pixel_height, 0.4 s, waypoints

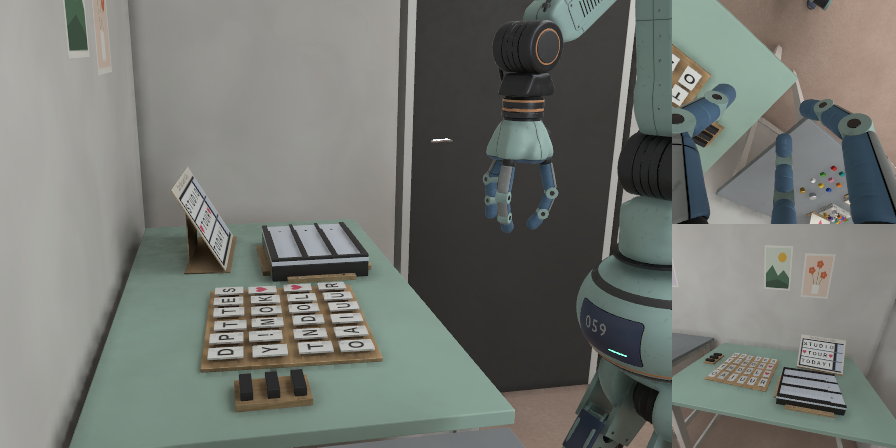R 273 250 975, 0 100 0, 39 0 -92, 57, tips 0 -58 149, 22 13 150, -22 13 150. Base. Camera 541, 0 26 97, 100 0 0

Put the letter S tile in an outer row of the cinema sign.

R514216291500500500485t500509498i494496497m506496497
